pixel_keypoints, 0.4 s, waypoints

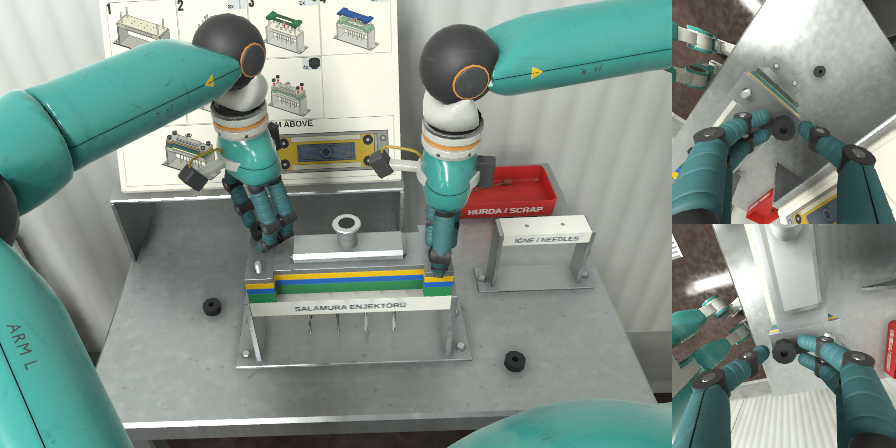R 122 30 712, 4 75 66, 17 -66 73, 31, tips 0 -25 145, 12 23 146, -12 23 147. L -95 4 759, 5 74 67, -64 -49 59, 31, tips 0 24 146, 12 -23 147, -12 -23 147. Base. Camera 692, -5 -75 -66

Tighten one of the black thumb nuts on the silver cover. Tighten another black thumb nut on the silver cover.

R612412500620550508589523492t500503500i500498500m500498500 L409384500404505479441501520t500497500i500502500m500503500 B500500500
